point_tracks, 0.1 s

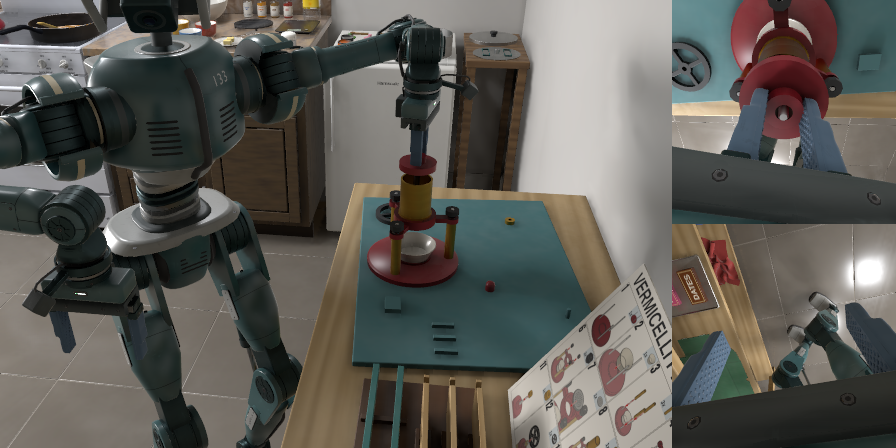R -325 170 897, 0 87 49, -99 -6 12, 96. L 158 -131 1222, 1 86 50, -35 48 -80, 27. Base. Camera 1608, -1 -86 -50
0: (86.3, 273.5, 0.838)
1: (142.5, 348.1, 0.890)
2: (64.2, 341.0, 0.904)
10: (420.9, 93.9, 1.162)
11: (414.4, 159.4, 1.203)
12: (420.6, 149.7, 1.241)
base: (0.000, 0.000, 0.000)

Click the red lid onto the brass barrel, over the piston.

0: (86.4, 273.8, 0.838)
1: (142.6, 348.4, 0.890)
2: (64.2, 341.3, 0.904)
10: (420.3, 98.9, 1.167)
11: (415.7, 161.1, 1.219)
12: (418.3, 157.0, 1.235)
